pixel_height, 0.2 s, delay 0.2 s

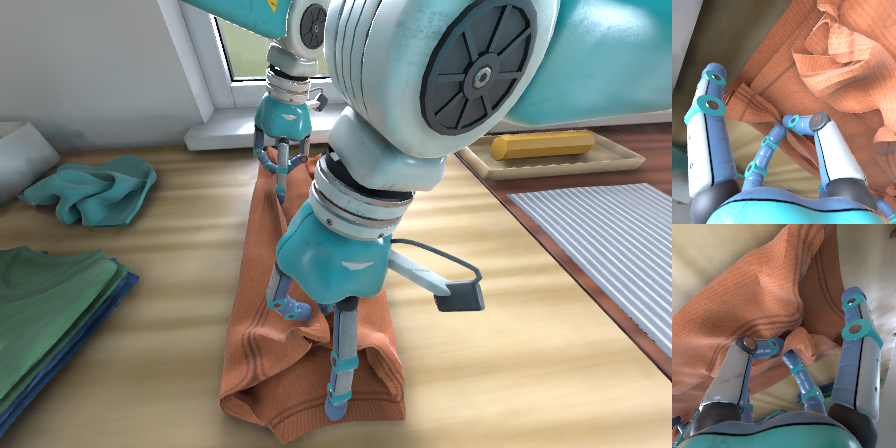R -25 225 106, -28 95 -9, -91 -30 -30, 1, tips 0 -9 120, 78 0 121, 0 5 118, -81 0 120. L -102 236 371, -25 97 -1, 95 25 18, 0, tips 0 8 121, 78 0 121, 0 -5 119, -78 0 121. Base. Head -8 45. Camera 254, 0 71 71, 100 0 0

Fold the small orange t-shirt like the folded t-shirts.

R322307032500500500541t500481503i514500491m500522505r486500489 L286168021500500497535t500516503i518500488m500481505r481500488 B500500500 E499500
